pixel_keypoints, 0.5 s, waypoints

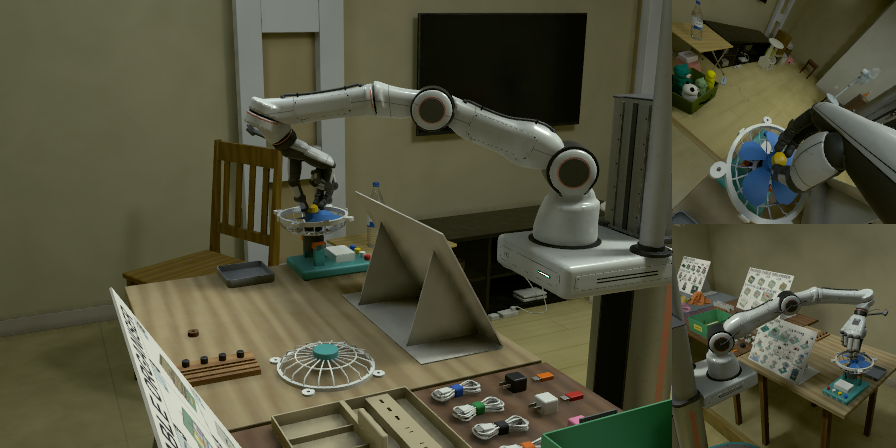R -66 -56 1906, 4 96 29, 84 -19 50, 22, tips 22 45 176, 34 88 178, 9 89 178, -14 61 79, -31 59 72. Base. Camera 631, -1 -97 -26

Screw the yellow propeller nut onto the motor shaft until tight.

R473403500467471499484466501t500495500i500505500m500505500r500500500l501500501 B500500500
